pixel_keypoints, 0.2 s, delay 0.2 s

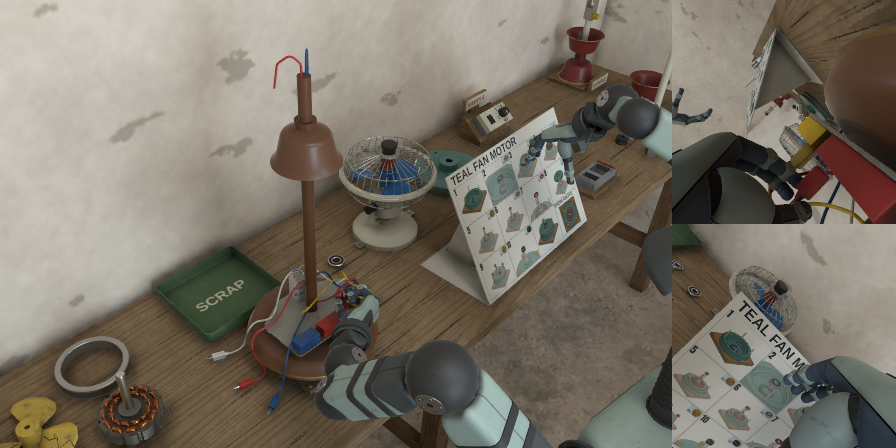R 419 -109 1353, 1 79 61, -60 -49 64, 81, tips 13 -10 103, 18 89 104, 3 90 105, -11 90 102. L 15 135 1273, -49 -40 77, -87 31 -39, 9, tips 13 -28 104, 20 -50 106, 5 -50 105, -8 -34 55. Camera 1060, 0 -79 -61

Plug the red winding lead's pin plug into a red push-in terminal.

R723335500732433500691399500 L542658500501611501513605499t500500500i500502499m500508500r500500500
